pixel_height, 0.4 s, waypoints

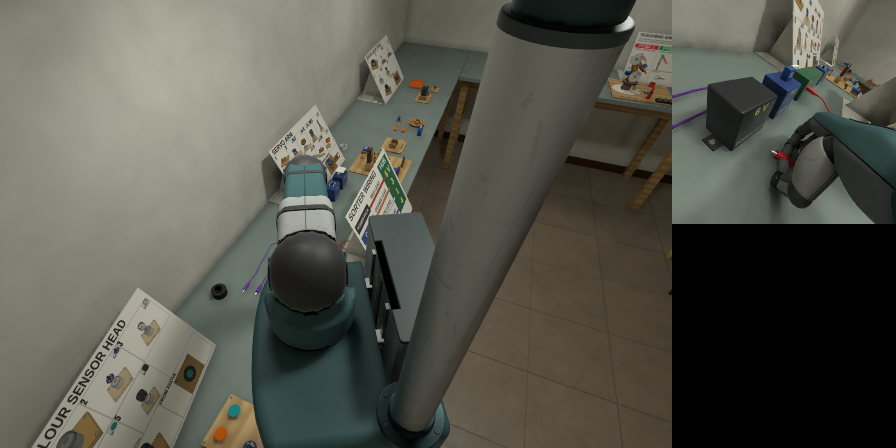R -110 1048 824, -23 97 6, 22 -1 98, 0, tips 18 37 104, 19 57 107, 7 45 62. Base. Camera 1043, 0 70 72, 100 0 0

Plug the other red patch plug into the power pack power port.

R305273000499502501500t502517490i504480486m500500500
